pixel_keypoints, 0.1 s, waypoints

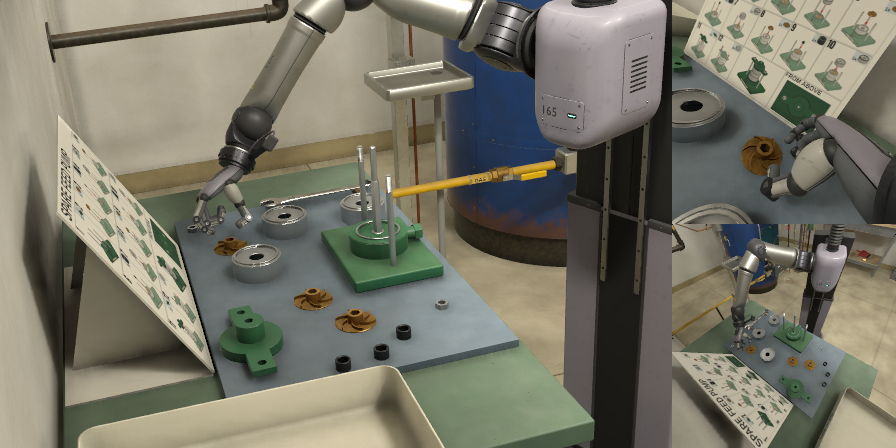R -185 14 1528, 26 96 -4, -91 23 -35, 22, tips 14 15 91, 14 63 91, 6 37 63, -8 34 56. Base. Camera 658, -8 -91 -41

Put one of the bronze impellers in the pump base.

R369426490403522495385532492t500501500i500499500m500500500r500500500 B500500500
